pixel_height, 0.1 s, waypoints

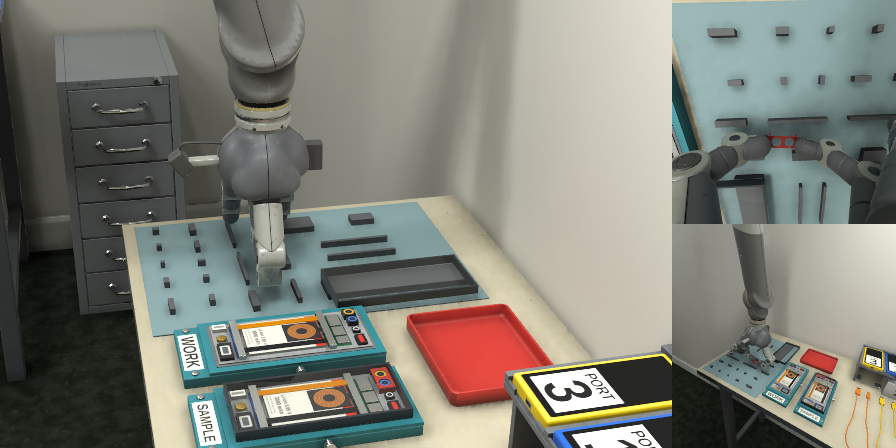R -73 575 1077, 0 100 3, -16 -3 99, 25, tips 0 -27 158, 30 120 161, 0 22 160, -30 119 162. Base. Camera 590, 1 44 90, 100 -1 0

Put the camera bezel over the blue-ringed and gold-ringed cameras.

R270253034500500500485t500502499i500496503m500498499r500501499 B501500500
